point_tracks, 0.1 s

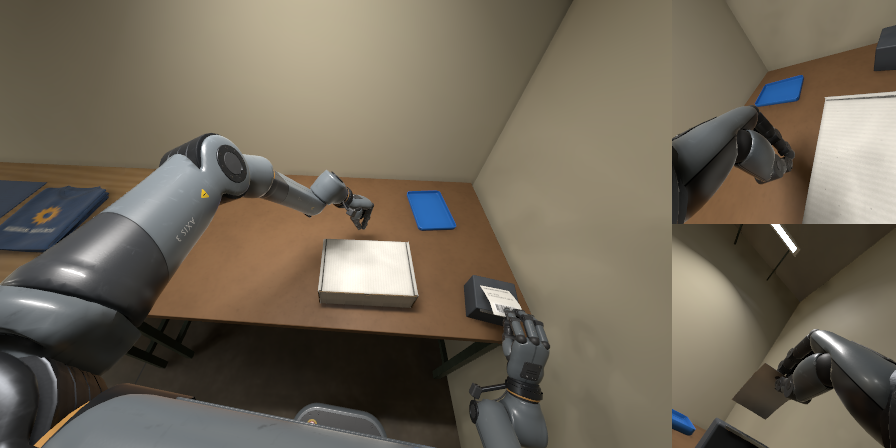R 426 224 596, 23 -63 74, 3 -76 -65, 0, tips 17 41 123, 24 53 124, 6 54 124, -13 52 120. L 88 4 818, 8 74 66, -79 45 -42, 0, tips 14 -38 122, 24 -47 124, 6 -44 69, -13 -41 62. Base. Head 9 49. Camera 746, 0 -66 -75
0: (526.5, 367.0, 0.507)
1: (507.0, 316.6, 0.603)
2: (511.0, 312.5, 0.589)
3: (0.017, 0.041, 0.123)
4: (0.024, 0.053, 0.124)
5: (0.006, 0.054, 0.124)
6: (-0.013, 0.052, 0.120)
10: (360.9, 194.8, 0.738)
11: (358.9, 225.5, 0.814)
12: (363.3, 222.8, 0.822)
13: (0.014, -0.038, 0.122)
14: (0.024, -0.047, 0.124)
15: (0.006, -0.044, 0.069)
16: (-0.013, -0.041, 0.062)
base: (0.000, 0.000, 0.000)
head: (0.151, 0.852)

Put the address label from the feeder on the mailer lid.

0: (519.0, 362.7, 0.498)
1: (498.6, 312.5, 0.596)
2: (502.5, 308.1, 0.583)
3: (0.019, 0.054, 0.118)
4: (0.023, 0.046, 0.121)
5: (0.006, 0.050, 0.123)
10: (360.7, 194.8, 0.738)
11: (358.8, 225.5, 0.814)
12: (363.2, 222.8, 0.822)
13: (0.015, -0.040, 0.122)
14: (0.024, -0.049, 0.124)
16: (-0.013, -0.041, 0.061)
